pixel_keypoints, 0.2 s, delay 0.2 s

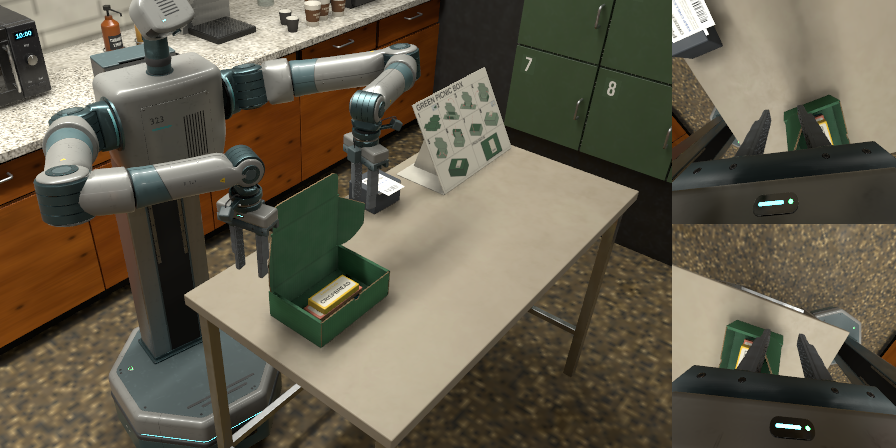R -189 96 1522, -1 82 57, -87 -29 41, 50. L 72 -66 1759, -1 82 57, 57 47 -67, 50. Base. Camera 1155, 1 -82 -57

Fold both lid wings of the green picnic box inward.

R419480524432554520412535526 L511404493521473496501458491 B500500500
